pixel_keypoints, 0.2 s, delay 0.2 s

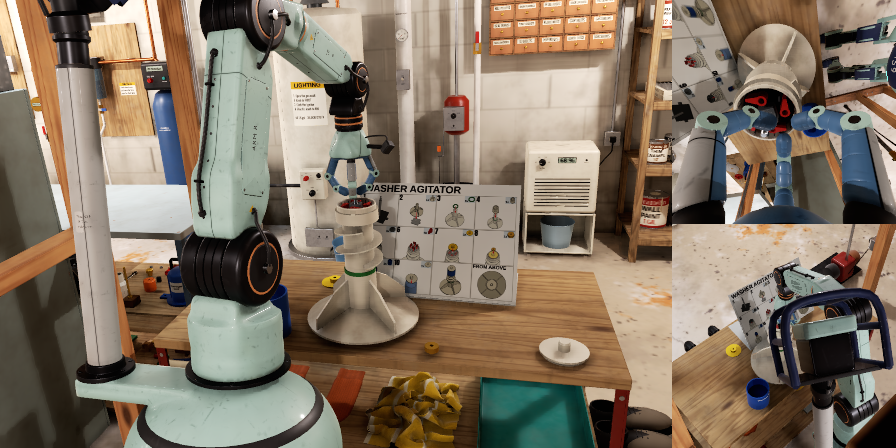R 37 -61 1261, 6 94 33, -87 22 -44, 19, tips 0 -17 132, 15 9 132, -15 8 132. Base. Camera 1409, -7 -94 -33

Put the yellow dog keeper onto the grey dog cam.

R503355515514433515497438513t500500500i500501501m499501501
